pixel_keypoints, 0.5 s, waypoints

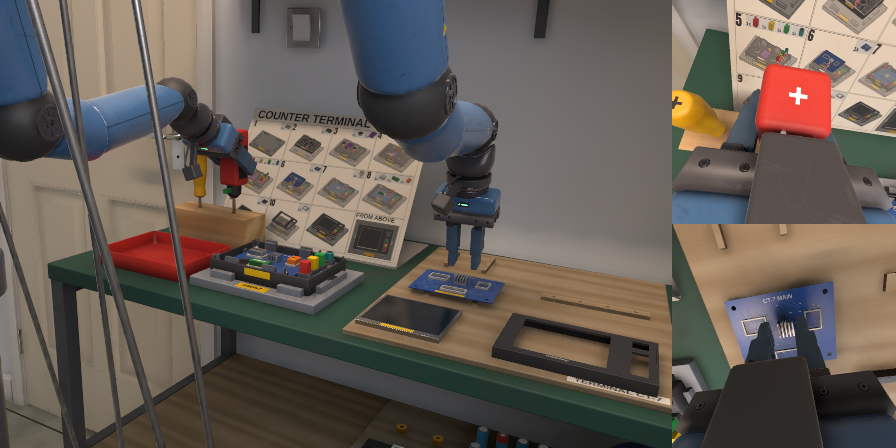R 214 57 1004, 5 90 43, 90 15 -41, 27. L -193 -117 1192, 35 40 85, 89 15 -43, 46. Base. Camera 357, 4 -97 -25

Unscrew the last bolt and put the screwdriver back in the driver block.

R630450499 L370371502421421497384414506 B500500500
